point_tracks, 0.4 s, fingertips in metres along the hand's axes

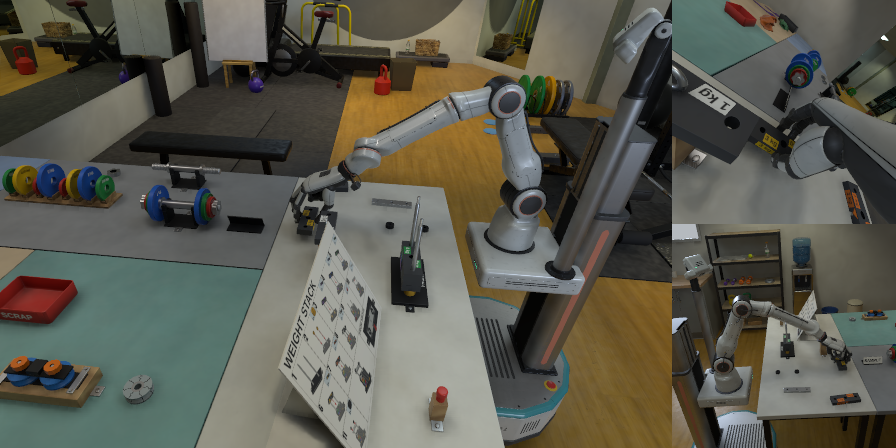R -71 -22 1386, -13 80 59, -98 -19 5, 44, tips 27 56 176, 42 120 180, 8 122 179, -14 53 83, -30 54 77. Base. Camera 807, 3 -83 -56
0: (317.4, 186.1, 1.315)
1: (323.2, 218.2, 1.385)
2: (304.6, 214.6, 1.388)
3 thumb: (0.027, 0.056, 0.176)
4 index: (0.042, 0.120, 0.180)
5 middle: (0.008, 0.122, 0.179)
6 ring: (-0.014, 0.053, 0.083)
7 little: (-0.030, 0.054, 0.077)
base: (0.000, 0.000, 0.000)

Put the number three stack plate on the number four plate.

0: (317.4, 180.6, 1.304)
1: (320.8, 212.8, 1.374)
2: (306.3, 210.0, 1.376)
3 thumb: (0.029, 0.082, 0.164)
4 index: (0.040, 0.104, 0.179)
5 middle: (0.007, 0.108, 0.177)
6 ring: (-0.014, 0.054, 0.083)
7 little: (-0.029, 0.054, 0.078)
